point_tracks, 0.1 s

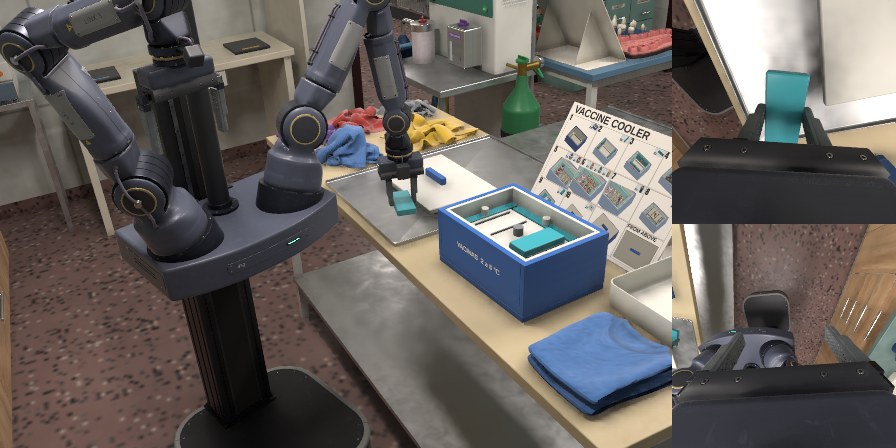R -237 -145 1106, 10 87 48, -77 37 -52, 110. L 173 -64 1772, 10 87 48, 99 -15 5, 49. Base. Camera 883, -10 -87 -48
0: (173.6, 61.2, 1.048)
1: (223.4, 122.3, 1.139)
2: (152.9, 146.5, 1.072)
10: (398.7, 156.0, 1.714)
11: (414.5, 196.4, 1.773)
12: (388.4, 200.2, 1.770)
base: (0.000, 0.000, 0.000)

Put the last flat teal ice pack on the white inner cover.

0: (172.9, 61.2, 1.048)
1: (222.8, 122.3, 1.140)
2: (152.3, 146.5, 1.072)
10: (404.5, 139.4, 1.675)
11: (418.4, 182.1, 1.732)
12: (395.1, 184.4, 1.734)
